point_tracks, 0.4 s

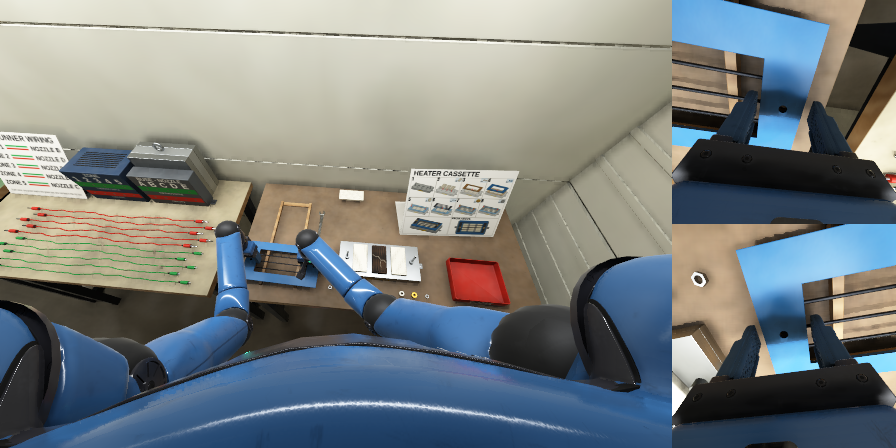R -92 173 913, 0 53 85, -99 -11 7, 62. L -355 143 929, 0 53 85, -99 -11 7, 62. Base. Camera 897, 0 -53 -85
0: (309.5, 253.0, 0.811)
1: (322.4, 266.5, 0.910)
2: (302.6, 264.2, 0.916)
10: (238.7, 244.7, 0.827)
11: (239.9, 256.4, 0.932)
12: (259.0, 258.7, 0.926)
base: (0.000, 0.000, 0.000)

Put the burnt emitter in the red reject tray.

0: (309.1, 251.6, 0.800)
1: (322.1, 265.4, 0.899)
2: (302.1, 263.0, 0.905)
10: (237.4, 243.0, 0.815)
11: (238.7, 255.1, 0.920)
12: (258.0, 257.4, 0.914)
